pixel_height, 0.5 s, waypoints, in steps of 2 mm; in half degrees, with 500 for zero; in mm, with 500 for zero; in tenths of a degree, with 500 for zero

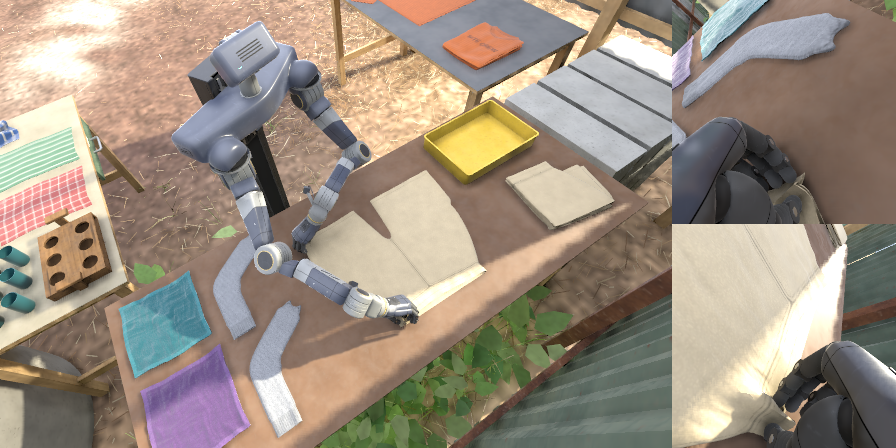R 112 1143 349, 24 92 -30, 85 -4 53, 17, tips 16 32 123, 21 62 124, 4 66 125, -13 66 122, -28 68 109. L -221 1145 654, 1 100 0, 85 -1 53, 13, tips 15 -36 122, 21 -62 124, 4 -66 124, -12 -67 122, -28 -69 109. Base. Camera 1959, -8 84 54, 100 9 0

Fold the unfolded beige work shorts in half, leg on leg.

R402318406500500501483t503532486i500486495m500491497r500496500l500496500 L306241405501501499487t503472488i499515495m500508498r500504500l500505500 B500500500
